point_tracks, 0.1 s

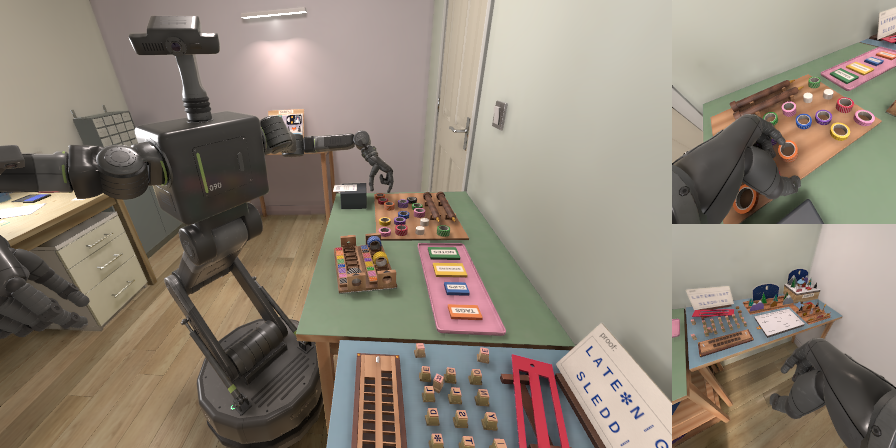R -342 113 399, 44 63 64, 57 35 -74, 21, tips 15 21 125, 15 71 125, 6 43 75, -10 40 66, -21 39 60. L 183 -144 1242, -12 99 5, -96 -13 26, 35, tips 15 -13 125, 15 -81 126, 6 -44 74, -10 -40 66, -21 -39 60. Base. Camera 547, -6 -88 -46
0: (-34.7, 257.3, 0.323)
1: (77.0, 300.0, 0.414)
2: (74.9, 317.4, 0.384)
3: (0.015, 0.021, 0.125)
4: (0.015, 0.071, 0.125)
5: (0.006, 0.043, 0.075)
6: (-0.010, 0.040, 0.066)
7: (-0.021, 0.039, 0.060)
10: (383.4, 158.7, 1.236)
11: (373.0, 187.3, 1.249)
12: (386.3, 188.6, 1.234)
13: (0.015, -0.013, 0.125)
14: (0.015, -0.081, 0.126)
15: (0.006, -0.044, 0.074)
16: (-0.010, -0.040, 0.066)
17: (-0.021, -0.039, 0.060)
base: (0.000, 0.000, 0.000)

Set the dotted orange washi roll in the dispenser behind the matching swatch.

0: (-34.8, 257.3, 0.323)
1: (76.9, 300.0, 0.414)
2: (74.8, 317.3, 0.384)
3: (0.014, 0.022, 0.125)
4: (0.016, 0.071, 0.125)
10: (383.9, 157.7, 1.305)
11: (373.3, 184.0, 1.301)
12: (385.9, 185.1, 1.284)
13: (0.015, -0.012, 0.125)
